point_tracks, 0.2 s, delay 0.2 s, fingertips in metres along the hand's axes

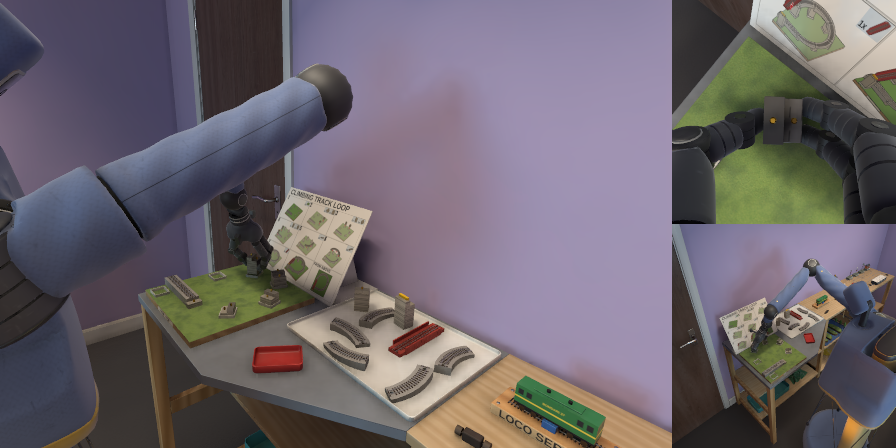R -266 122 1302, 9 76 65, 97 9 -24, 27, tips 0 -26 175, 15 23 178, -15 24 177. Camera 566, 2 -96 -29
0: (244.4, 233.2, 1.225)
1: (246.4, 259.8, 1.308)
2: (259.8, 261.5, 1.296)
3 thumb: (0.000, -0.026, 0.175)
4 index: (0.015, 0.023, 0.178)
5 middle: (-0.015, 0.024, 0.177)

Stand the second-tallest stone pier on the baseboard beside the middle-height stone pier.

0: (244.5, 236.2, 1.227)
1: (248.7, 262.9, 1.308)
2: (257.8, 264.0, 1.300)
3 thumb: (0.000, 0.003, 0.162)
4 index: (0.015, -0.001, 0.168)
5 middle: (-0.015, 0.001, 0.168)
